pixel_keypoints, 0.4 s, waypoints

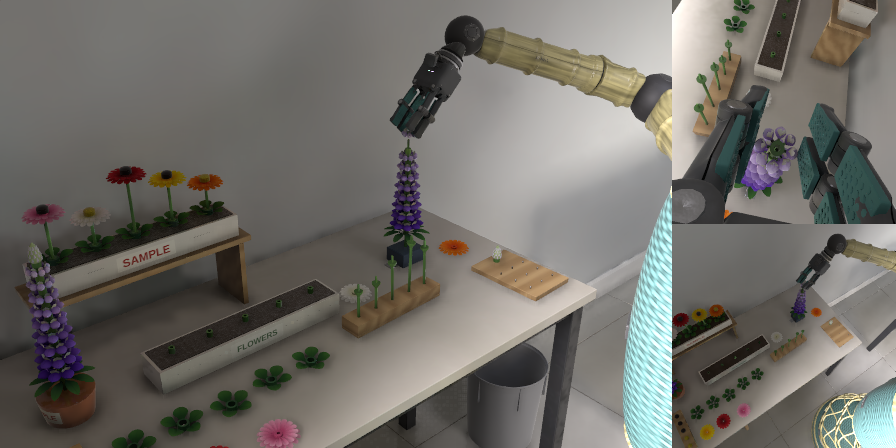R 158 -219 1595, -54 84 -7, -62 -34 71, 36. Camera 863, -2 -89 -45

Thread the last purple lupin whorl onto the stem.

R600282501579354502563346499
